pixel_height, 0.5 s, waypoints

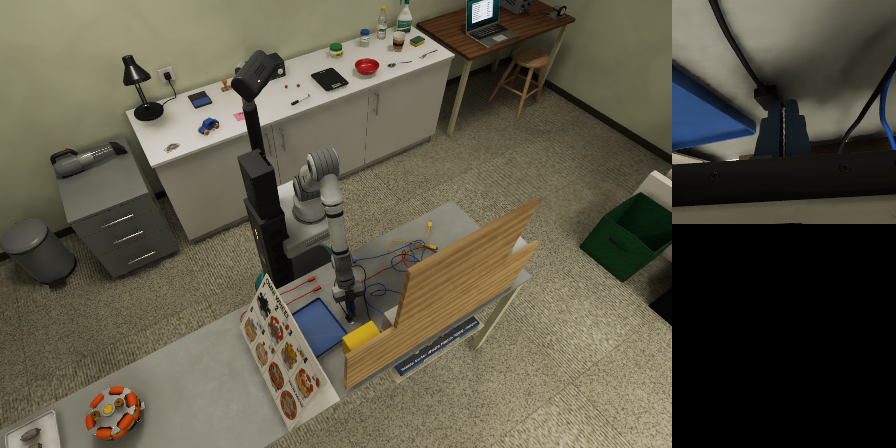R 53 1454 711, 17 82 -55, 95 0 30, 2. Base. Camera 1481, 0 78 62, 100 1 0

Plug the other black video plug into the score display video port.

R351308064500500500528 B500500500
